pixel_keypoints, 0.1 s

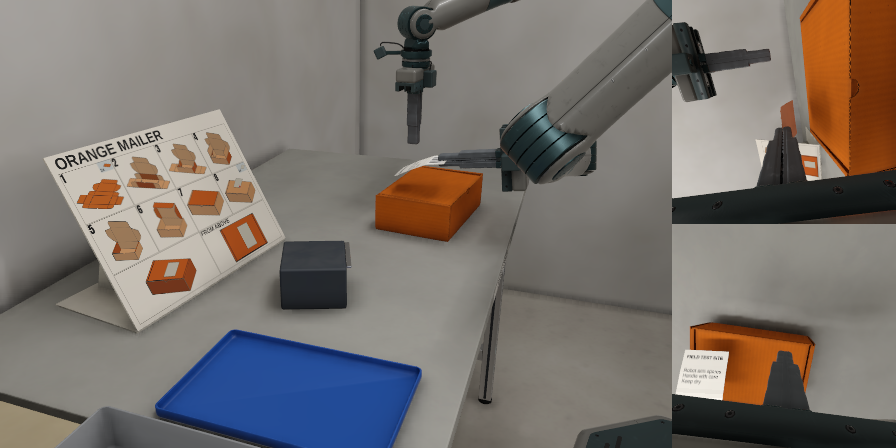R 183 -201 1444, 2 93 37, 46 -34 82, 0. L 230 -135 1291, -91 -1 41, 13 94 32, 0. Base. Camera 1292, -1 -93 -37

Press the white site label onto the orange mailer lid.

R578294500573373498578369502 L672401536618408540617398542 B500500500
